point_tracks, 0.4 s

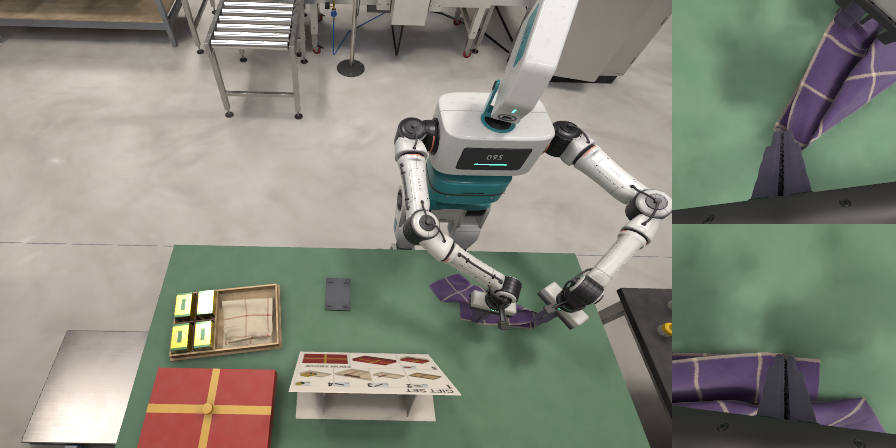R 483 325 1230, -2 54 84, -97 -21 11, 2. L 672 318 1183, -2 53 85, -51 -74 45, 2. Base. Camera 2017, 2 -53 -84
0: (488.4, 305.3, 1.129)
1: (478.3, 318.1, 1.229)
2: (471.7, 316.6, 1.231)
10: (557.4, 306.7, 1.081)
11: (535.0, 315.9, 1.188)
12: (540.2, 321.7, 1.178)
base: (0.000, 0.000, 0.000)

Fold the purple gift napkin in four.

0: (490.5, 302.4, 1.114)
1: (480.1, 315.5, 1.214)
2: (473.4, 313.9, 1.217)
10: (560.3, 302.2, 1.065)
11: (536.8, 311.6, 1.172)
12: (543.0, 318.0, 1.161)
